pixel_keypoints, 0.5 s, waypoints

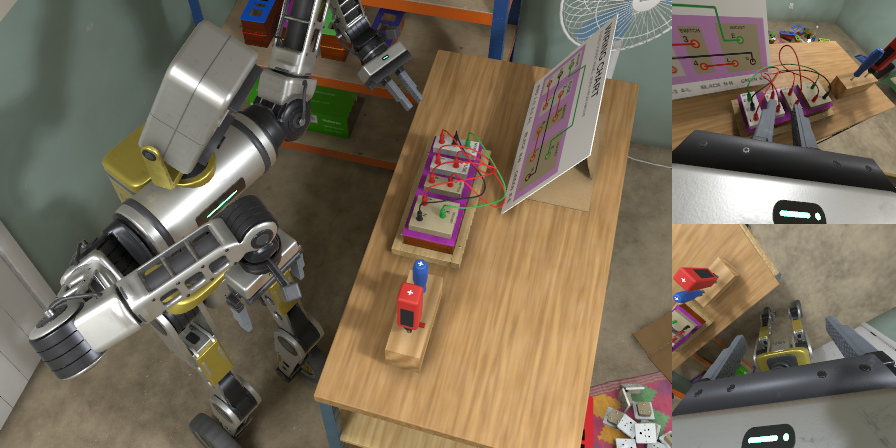R -102 116 1268, 8 56 82, -66 65 -38, 110. L 166 -269 1733, 62 78 0, -74 59 -33, 22. Base. Camera 1505, -7 -56 -82

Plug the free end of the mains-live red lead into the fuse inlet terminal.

done
